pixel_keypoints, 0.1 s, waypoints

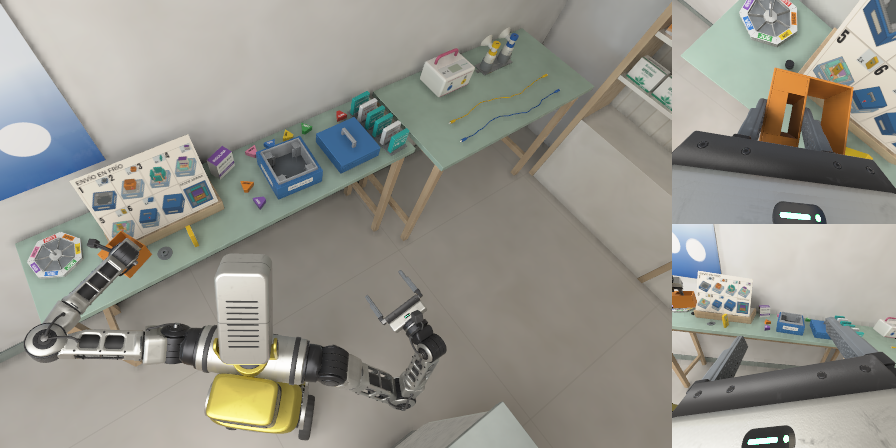R 144 183 1173, -55 -72 43, 80 -60 0, 110. L -738 113 1347, -57 12 81, 49 -74 45, 47. Base. Camera 1509, 8 -48 -87

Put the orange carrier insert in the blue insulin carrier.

R574643501 L285547500286539498274558502 B500500415
